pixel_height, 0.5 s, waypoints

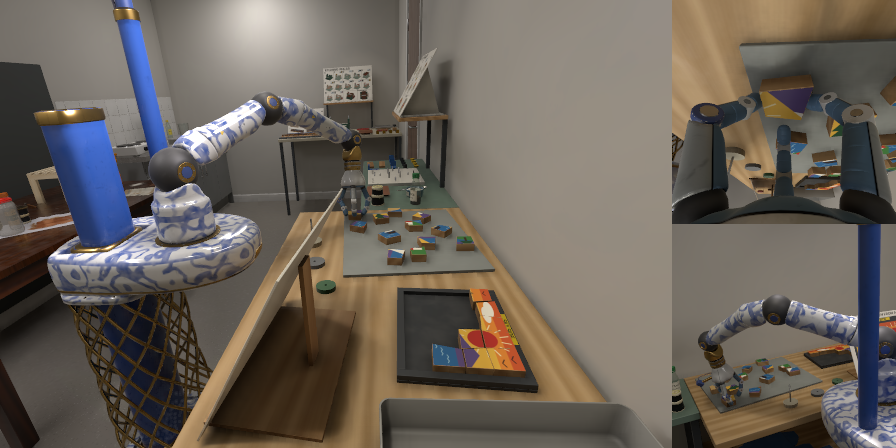R 41 410 1199, -1 97 -25, 84 -13 -53, 47, tips 0 -34 147, 29 19 146, -22 13 145. Base. Camera 448, -2 35 94, 100 6 0

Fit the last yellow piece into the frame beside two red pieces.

R353208051500500500484t500506499i496493499m500500500 B500500500
